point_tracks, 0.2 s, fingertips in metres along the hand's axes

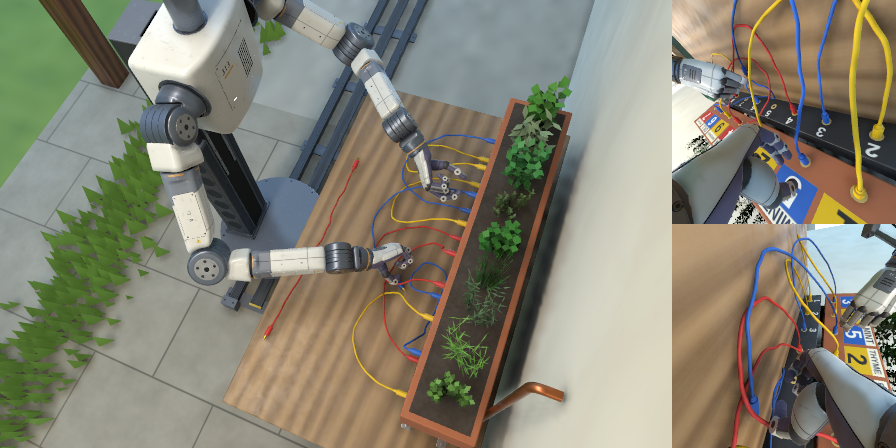R 191 133 1450, 67 65 36, 59 -76 28, 16, tips 17 25 107, 17 69 108, 6 43 74, -10 40 66, -21 39 59. L 326 -106 1404, 96 28 -6, 27 -94 -20, 27, tips 15 -26 124, 24 -68 125, 6 -68 125, -10 -40 66, -21 -39 59. Base. Camera 1422, -10 -42 -90
0: (377.0, 244.0, 1.407)
1: (401.6, 277.1, 1.445)
2: (408.8, 266.8, 1.455)
3 thumb: (0.017, 0.025, 0.107)
4 index: (0.017, 0.069, 0.108)
5 middle: (0.006, 0.043, 0.074)
6 ring: (-0.010, 0.040, 0.066)
7 little: (-0.021, 0.039, 0.059)
10: (414.4, 170.5, 1.412)
11: (461.1, 174.5, 1.400)
12: (455.6, 191.5, 1.409)
13 thumb: (0.015, -0.026, 0.124)
14 index: (0.024, -0.068, 0.125)
15 middle: (0.006, -0.068, 0.125)
16 ring: (-0.010, -0.040, 0.066)
17 little: (-0.021, -0.039, 0.059)
base: (0.000, 0.000, 0.000)

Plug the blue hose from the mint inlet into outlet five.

0: (375.6, 248.1, 1.407)
1: (398.6, 282.8, 1.443)
2: (406.7, 272.9, 1.452)
4 index: (0.017, 0.069, 0.107)
7 little: (-0.021, 0.040, 0.059)
10: (414.3, 170.5, 1.411)
11: (461.0, 174.5, 1.399)
12: (455.5, 191.5, 1.409)
16 ring: (-0.010, -0.041, 0.066)
